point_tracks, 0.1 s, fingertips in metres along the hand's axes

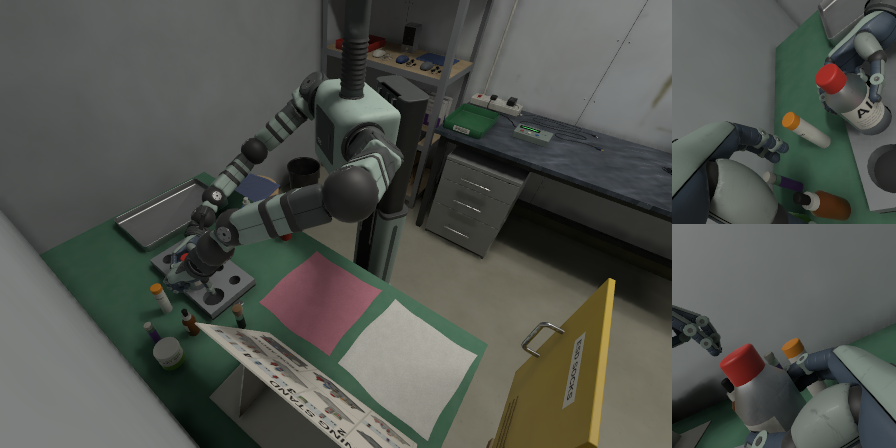R -388 125 885, 58 67 -47, -81 38 -45, 41, tips 13 14 104, 20 67 105, 5 67 105, -9 36 47. L -332 152 769, -4 73 69, 99 13 -8, 77, tips 12 5 105, 20 -84 105, 5 -84 106, -8 -34 56. Base. Camera 801, 4 -73 -68
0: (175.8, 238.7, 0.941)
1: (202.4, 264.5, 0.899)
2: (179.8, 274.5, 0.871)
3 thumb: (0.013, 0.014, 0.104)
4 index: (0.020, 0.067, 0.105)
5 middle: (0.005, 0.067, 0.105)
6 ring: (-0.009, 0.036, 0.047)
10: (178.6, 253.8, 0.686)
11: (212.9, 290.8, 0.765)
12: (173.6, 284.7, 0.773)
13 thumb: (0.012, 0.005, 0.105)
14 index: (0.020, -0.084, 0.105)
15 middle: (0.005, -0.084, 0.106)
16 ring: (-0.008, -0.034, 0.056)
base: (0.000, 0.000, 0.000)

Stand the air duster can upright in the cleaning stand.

0: (175.7, 238.8, 0.942)
1: (199.6, 265.8, 0.896)
2: (182.5, 273.4, 0.875)
3 thumb: (0.014, 0.032, 0.100)
4 index: (0.020, 0.059, 0.104)
5 middle: (0.005, 0.058, 0.103)
6 ring: (-0.009, 0.037, 0.047)
10: (176.9, 256.0, 0.684)
11: (211.6, 292.6, 0.764)
12: (172.0, 287.0, 0.770)
15 middle: (0.005, -0.085, 0.106)
